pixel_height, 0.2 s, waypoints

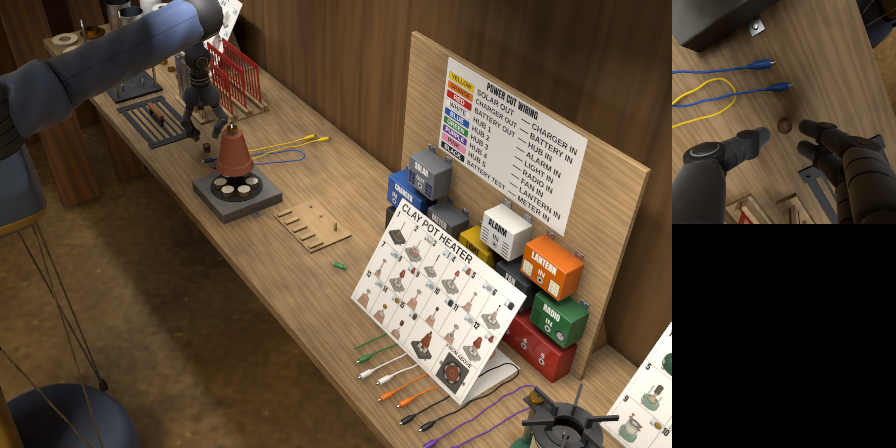R -400 1367 2143, 0 100 0, -100 0 -3, 36, tips 0 -30 177, 15 28 178, -15 29 179. Base. Camera 1439, 1 63 78, 100 -1 0

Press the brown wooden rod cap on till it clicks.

R205132066500497500499t500500500i500500500m500501500 B500500500
